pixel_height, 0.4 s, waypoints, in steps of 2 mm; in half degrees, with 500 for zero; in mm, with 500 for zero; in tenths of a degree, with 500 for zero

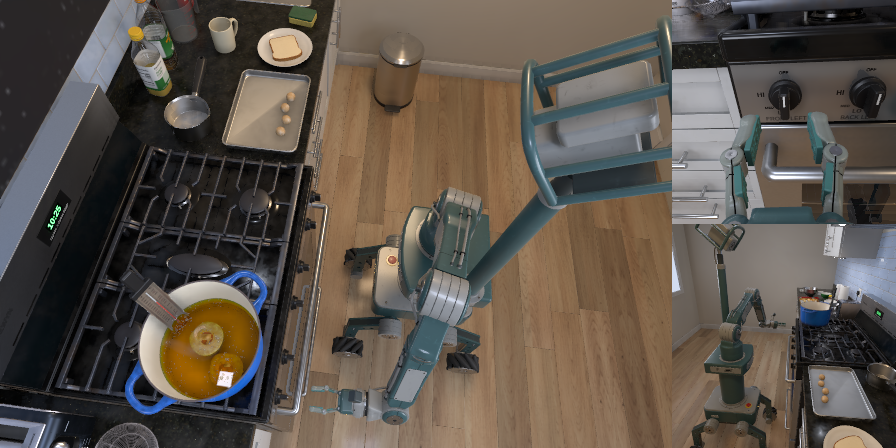R -29 1173 108, -100 2 9, 9 0 100, 34. Base. Camera 2052, 2 89 46, 100 -2 0

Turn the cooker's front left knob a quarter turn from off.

R313398434501503502500 B500500500
